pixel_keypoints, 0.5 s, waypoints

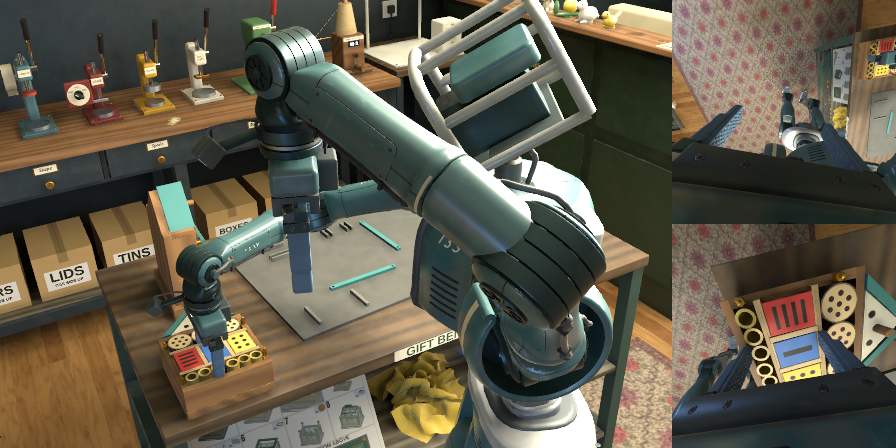R -238 244 1360, -1 82 57, -46 -51 73, 91. L -39 30 789, 5 88 48, -8 -47 88, 110. Base. Camera 935, -5 -88 -48

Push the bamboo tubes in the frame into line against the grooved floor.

R378617501393717503373664499 L455388500 B500500500
